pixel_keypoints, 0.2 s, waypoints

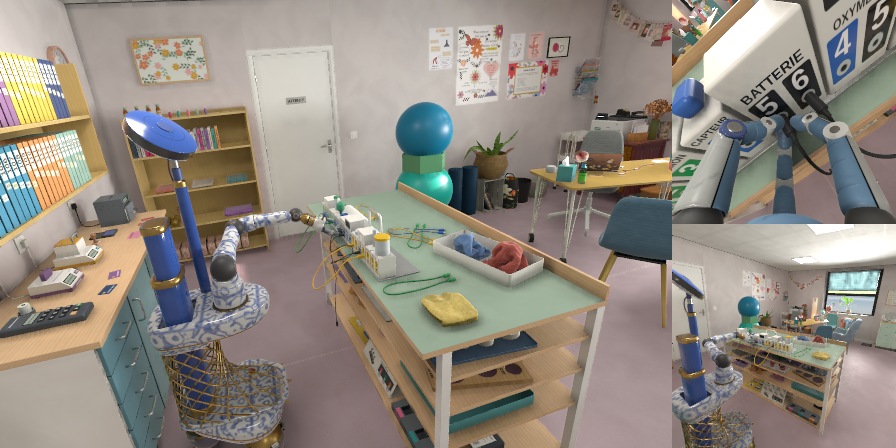R 14 40 1982, 91 35 19, -32 93 -19, 8, tips 0 -8 144, 9 11 146, -11 7 146. Base. Camera 1660, -8 -93 -36

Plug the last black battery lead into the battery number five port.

R483497507504504505502514499t500521486i470478474m531481474 B500500500
